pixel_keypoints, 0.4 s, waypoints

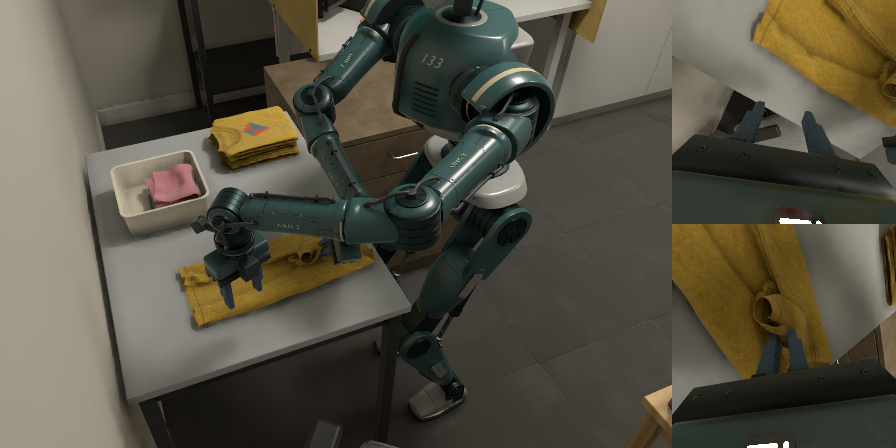R -24 52 1337, -40 29 87, -20 -95 23, 12. L -175 130 1135, 0 73 69, 74 -46 49, 53. Base. Camera 988, 0 -73 -68

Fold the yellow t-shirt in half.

R506512483490561478484533484 L400535500 B500500500
